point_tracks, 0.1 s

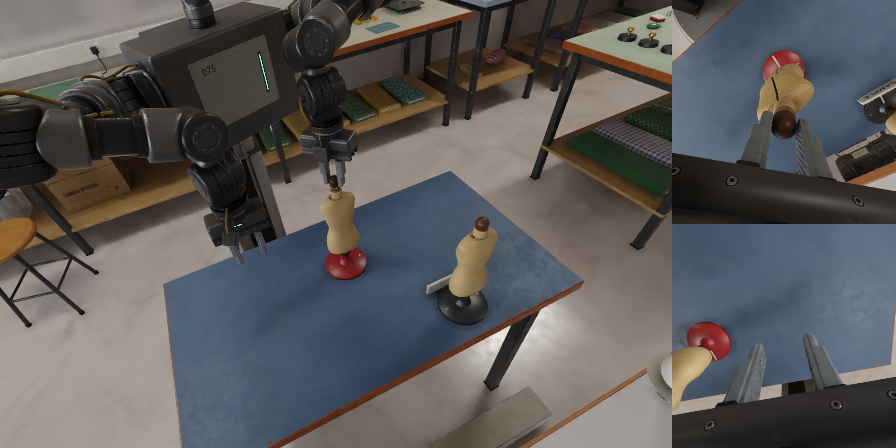R -180 62 756, 11 70 71, -90 37 -22, 41. L -4 -102 812, 11 70 71, 92 21 -34, 25. Base. Camera 809, -11 -70 -71
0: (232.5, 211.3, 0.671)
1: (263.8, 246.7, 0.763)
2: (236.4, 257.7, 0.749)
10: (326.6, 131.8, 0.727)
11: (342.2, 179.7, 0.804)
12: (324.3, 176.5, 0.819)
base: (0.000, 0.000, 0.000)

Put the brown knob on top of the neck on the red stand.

0: (232.3, 211.4, 0.671)
1: (263.7, 246.7, 0.763)
2: (236.3, 257.8, 0.749)
10: (326.8, 133.8, 0.730)
11: (340.6, 180.9, 0.809)
12: (326.2, 178.3, 0.821)
